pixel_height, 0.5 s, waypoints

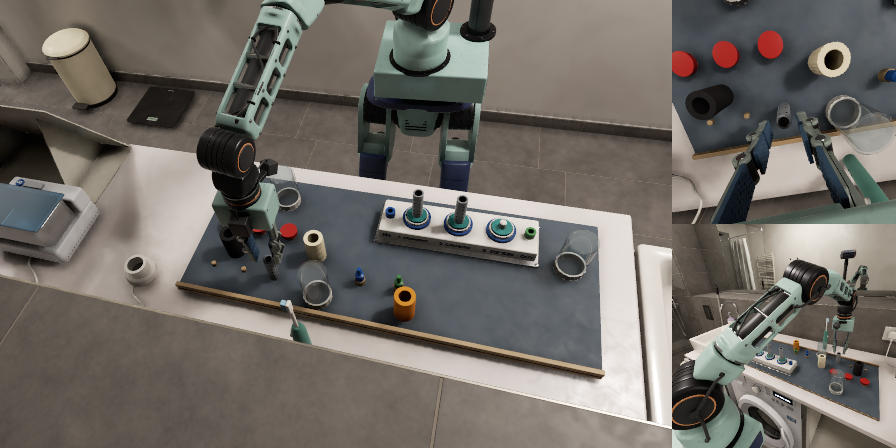R -215 805 516, 0 100 0, 98 0 -19, 36. Base. Camera 914, -8 81 58, 100 9 0

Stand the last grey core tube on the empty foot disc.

R268261074500500500482 B500500500
